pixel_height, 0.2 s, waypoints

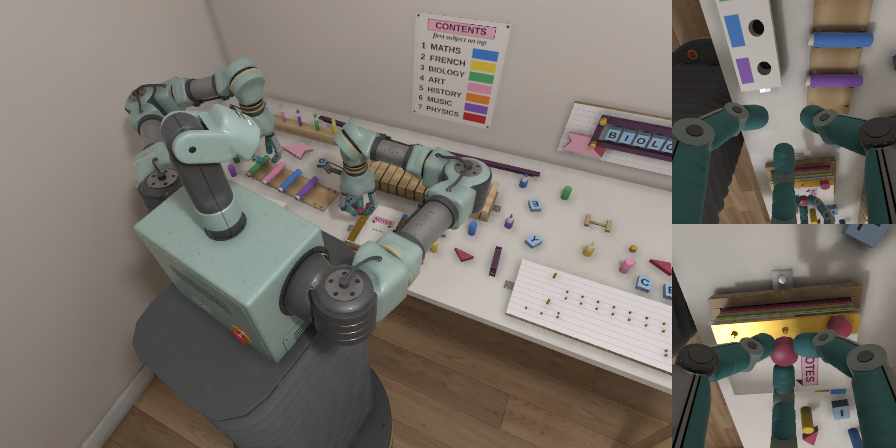R -27 891 780, 1 100 -1, 89 0 46, 17, tips 0 -16 146, 15 8 146, -14 8 146. L -271 781 901, 0 100 -1, 9 0 100, 29, tips 0 23 147, 19 -11 147, -20 -11 147. Base. Camera 996, -8 77 63, 99 10 0

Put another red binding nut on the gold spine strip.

R359208103500500500484t500509496i489494494m511493494 L266154215500500500501t500500500i500500500m500500500 B500500500
